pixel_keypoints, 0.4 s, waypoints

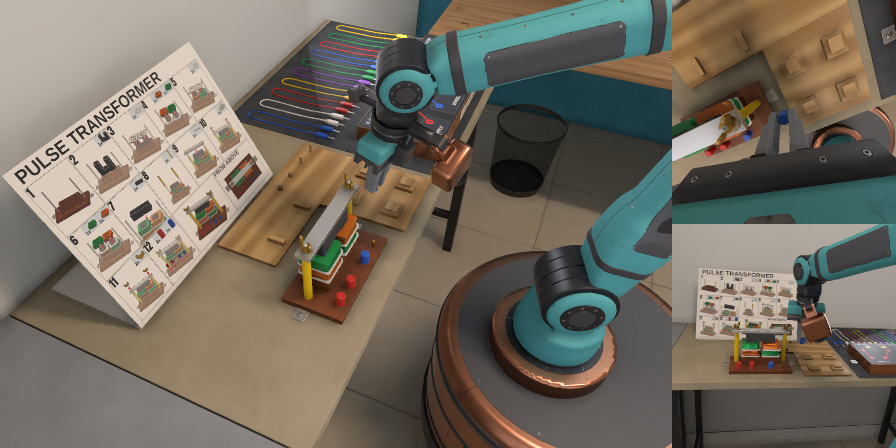R 68 -74 964, -14 62 77, 60 -57 56, 14. Camera 726, 0 -71 -70

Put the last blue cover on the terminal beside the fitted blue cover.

R553426479535502485542492477
